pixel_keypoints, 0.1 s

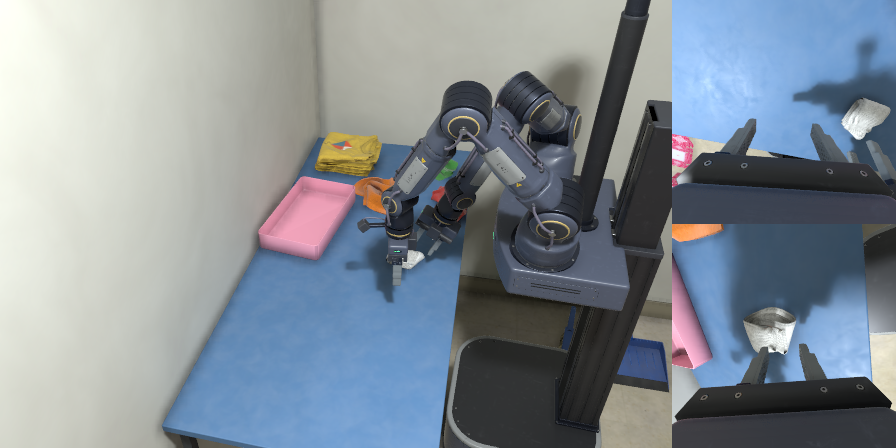R 250 62 1696, -32 64 70, 85 52 -9, 43. L 157 117 1529, 3 80 60, 10 -60 79, 78. Base. Camera 1159, -3 -80 -60

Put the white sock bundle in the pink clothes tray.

R601479497573516496596533495 L561511500 B500500500
